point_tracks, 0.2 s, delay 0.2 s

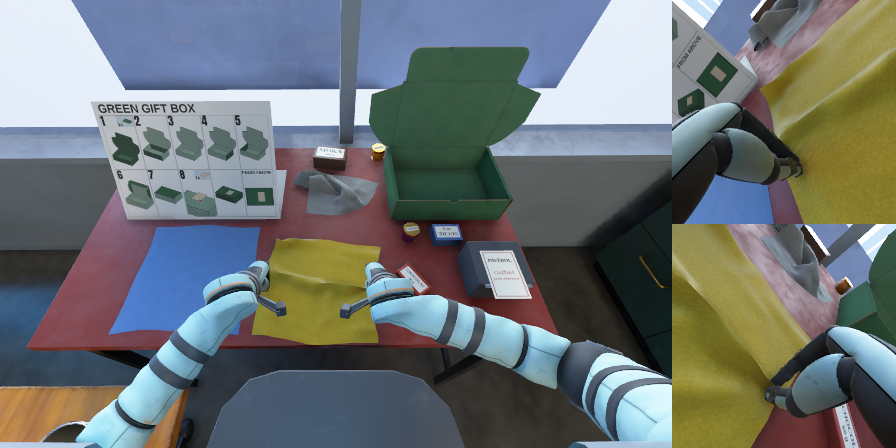R 81 148 696, 0 57 82, 0 -82 57, 0, tips 13 33 103, 14 46 104, 6 38 52. L -163 145 699, 0 56 83, 1 83 -56, 0, tips 12 -36 105, 14 -43 105, 6 -37 56. Base. Head 0 52. Camera 1464, 0 -58 -81
0: (375.3, 263.2, 0.598)
1: (369.9, 290.7, 0.691)
2: (369.4, 282.6, 0.702)
3: (0.013, 0.033, 0.103)
4: (0.014, 0.046, 0.104)
5: (0.006, 0.038, 0.052)
10: (253.7, 261.6, 0.599)
11: (264.7, 289.0, 0.693)
12: (265.8, 281.0, 0.704)
13: (0.012, -0.036, 0.105)
14: (0.014, -0.043, 0.105)
15: (0.006, -0.037, 0.056)
base: (0.000, 0.000, 0.000)
head: (-0.002, 0.909)

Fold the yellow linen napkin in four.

0: (376.0, 258.1, 0.585)
1: (370.5, 286.9, 0.678)
2: (369.9, 278.7, 0.690)
3: (0.013, 0.039, 0.101)
4: (0.015, 0.040, 0.102)
10: (251.6, 257.2, 0.586)
11: (263.2, 285.7, 0.680)
12: (264.3, 277.6, 0.691)
13: (0.014, -0.046, 0.101)
14: (0.016, -0.033, 0.101)
15: (0.006, -0.037, 0.054)
